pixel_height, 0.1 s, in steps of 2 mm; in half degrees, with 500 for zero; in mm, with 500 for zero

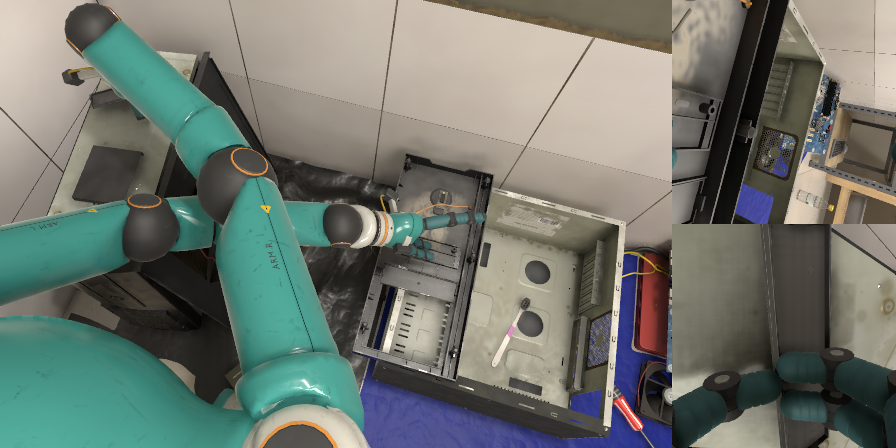R -350 718 576, -15 93 33, -32 -36 88, 0, tips 0 -10 131, 12 5 130, -12 5 130. L 212 859 363, 88 47 12, 46 -88 7, 126, tips 0 75 145, 12 -74 146, -12 -74 146. Camera 1163, 0 91 41, 100 0 0

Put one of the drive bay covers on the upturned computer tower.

R138093221t500504498i500496498m500497498 L449234152t500500500i500499500m500500499
